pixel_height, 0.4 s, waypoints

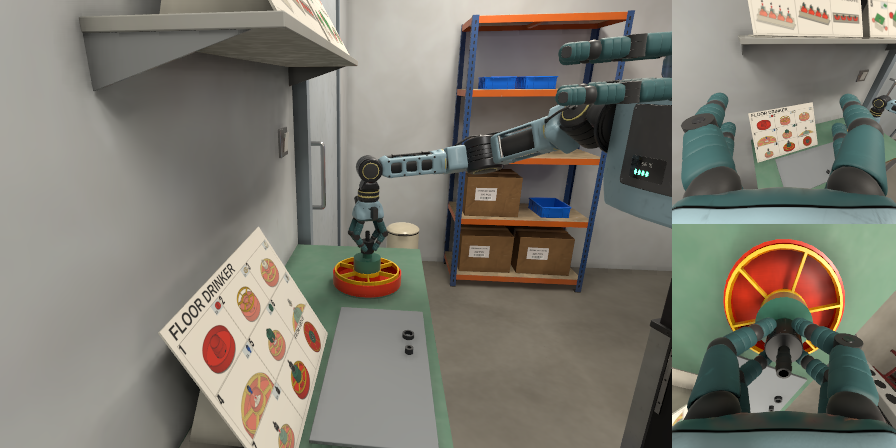R 87 438 1134, 0 100 0, 95 0 32, 15, tips 19 -15 130, 19 16 130, -19 15 130, -19 -15 130. L 238 -8 450, -89 7 45, 45 -1 89, 112, tips 19 66 131, 19 -66 131, -19 -66 131, -19 66 131. Base. Camera 560, 0 31 95, 100 1 0

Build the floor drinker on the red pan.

R367243124500463500515t500491501i500508500m500509500r500491500 L572074567 B500500500
